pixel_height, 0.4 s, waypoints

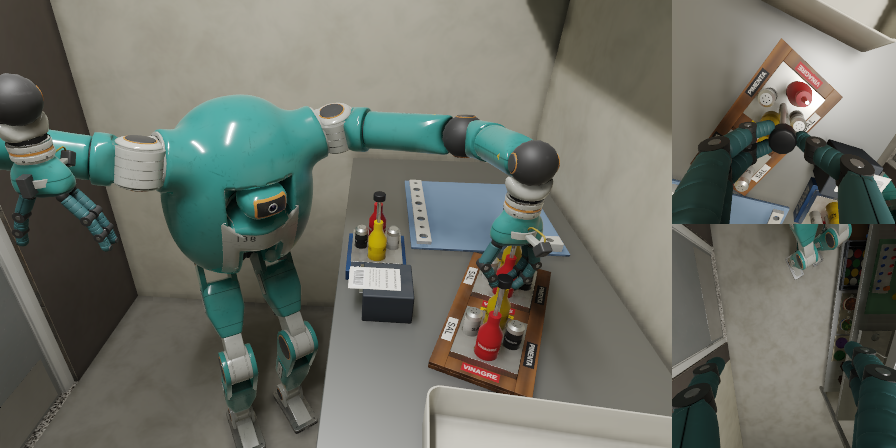R -456 422 634, 0 100 0, 100 0 -3, 126, tips 0 -75 146, 12 74 147, -12 74 147. L 312 527 658, 0 100 0, -98 0 -18, 20, tips 0 19 145, 12 -18 146, -12 -18 146. Base. Camera 707, 0 53 85, 100 0 0

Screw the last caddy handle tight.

R064238286 L503279179500583501485t500481492i500514495m500514495 B500500500
